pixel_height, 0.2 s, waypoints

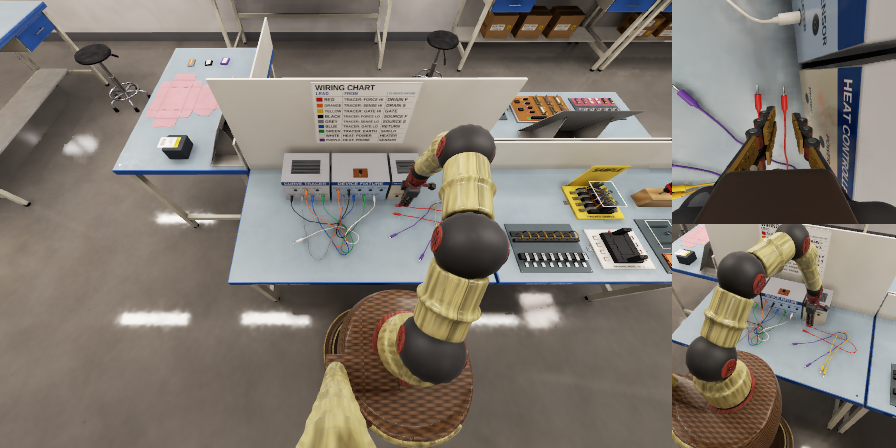R 337 1010 634, 1 99 12, 12 -12 99, 26. Base. Head 0 63. Camera 1084, 0 89 45, 100 0 0

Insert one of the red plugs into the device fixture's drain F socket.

R402202047500500500495 B500500500
